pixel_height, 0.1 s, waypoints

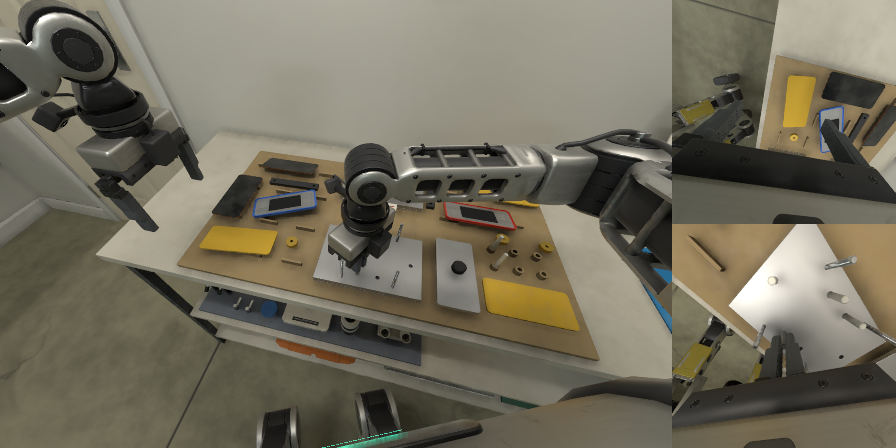R 42 412 250, 0 100 0, 68 0 73, 7. L -263 283 298, 0 100 0, 23 0 97, 110. Base. Head -10 50. Camera 475, 0 76 64, 100 0 0

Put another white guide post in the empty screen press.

R357262063500501500514 L172195191 B500500500 E501499
